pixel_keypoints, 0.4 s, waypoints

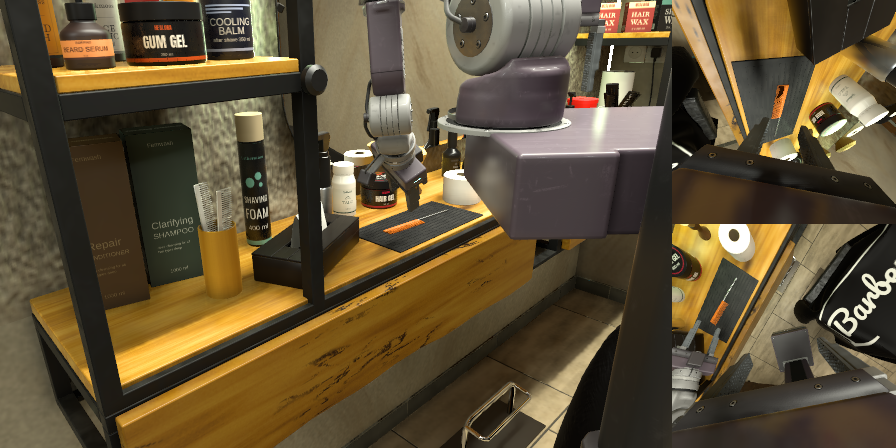R 384 -246 894, 3 93 35, 100 -1 -5, 110. L 140 -60 1039, 20 44 88, -54 -70 47, 50. Camera 412, -3 -93 -36

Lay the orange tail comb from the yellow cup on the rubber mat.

R722183500677294500751291500 L562382486558415488578449487
